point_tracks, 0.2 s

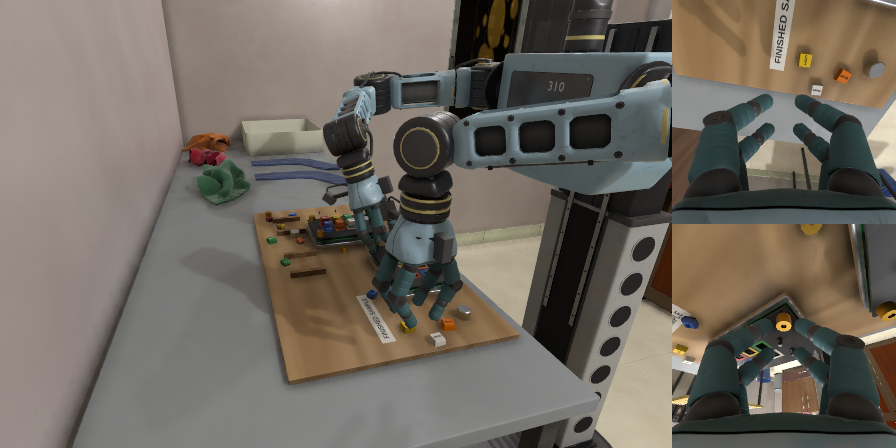R 95 31 795, 35 90 26, 32 -38 87, 22, tips 18 -20 131, 19 19 131, -19 19 131, -19 -19 131. L 106 112 528, 0 92 39, 91 -16 39, 22, tips 19 19 131, 19 -19 131, -19 -19 131, -19 19 131. Base. Camera 403, 0 -92 -39
0: (362.2, 183.7, 0.764)
1: (379.4, 242.9, 0.777)
2: (383.9, 234.3, 0.814)
3: (0.018, -0.020, 0.131)
4: (0.019, 0.019, 0.131)
5: (-0.019, 0.019, 0.131)
6: (-0.019, -0.019, 0.131)
10: (421.9, 224.3, 0.481)
11: (426.5, 302.4, 0.536)
12: (400.9, 309.9, 0.520)
13: (0.019, 0.019, 0.131)
14: (0.019, -0.019, 0.131)
15: (-0.019, -0.019, 0.131)
16: (-0.019, 0.019, 0.131)
base: (0.000, 0.000, 0.000)

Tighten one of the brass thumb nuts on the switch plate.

0: (363.0, 186.3, 0.748)
1: (385.7, 240.7, 0.785)
2: (377.6, 232.2, 0.822)
3: (0.018, -0.019, 0.131)
10: (422.1, 224.3, 0.481)
11: (426.7, 302.4, 0.536)
12: (401.1, 309.9, 0.520)
16: (-0.019, 0.018, 0.131)
